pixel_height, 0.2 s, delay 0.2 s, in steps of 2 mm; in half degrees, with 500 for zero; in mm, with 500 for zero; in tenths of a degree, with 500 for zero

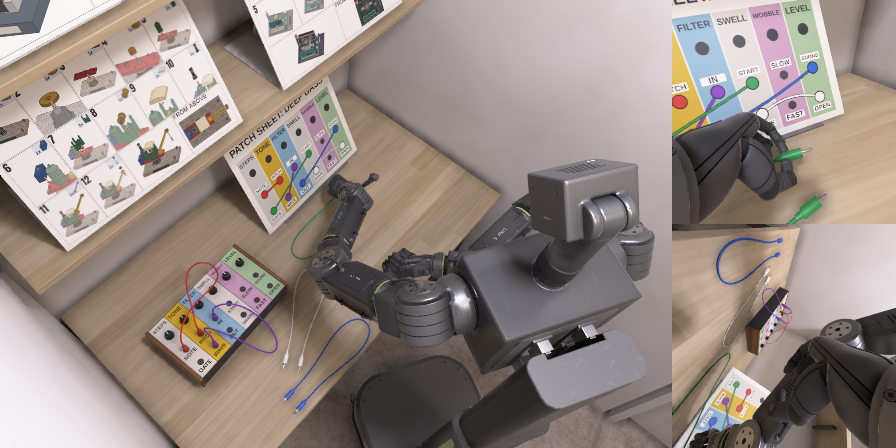R 204 1207 621, -59 36 73, -79 -3 -62, 12, tips 14 22 90, 14 57 92, 6 37 62, -9 33 56, -18 33 50. L 107 1339 921, 31 86 41, 79 0 -61, 1, tips 14 -29 91, 17 -47 92, 5 -38 52, -8 -36 47, -19 -36 42. Base. Camera 2187, 5 86 51, 100 -6 0

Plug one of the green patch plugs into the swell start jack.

R389255490500500500501t500500500i500501500m500500500r500500500l499500499 L334187456482518516499t503481488i503517487m500500501r500501500l500500500 B500500500
